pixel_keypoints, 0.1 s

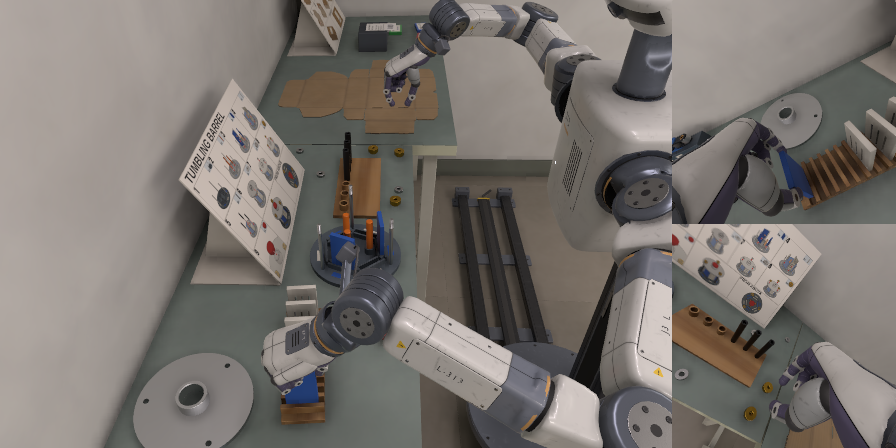R 160 -307 1302, 5 77 64, -99 -2 10, 12, tips 15 28 124, 15 66 126, 7 43 74, -10 40 66, -21 39 59. L -59 219 779, 4 65 76, 100 -6 0, 31, tips 15 -14 124, 15 -76 125, 6 -44 69, -9 -40 61, -21 -39 55. Base. Camera 771, -5 -77 -63

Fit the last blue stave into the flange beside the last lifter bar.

R564246500568316500558316500t500500500i500499500m500500500r500501500l500501499 L450614471471679475446681475t501484498i501515497m500500498r500500498l500500499 B500500500
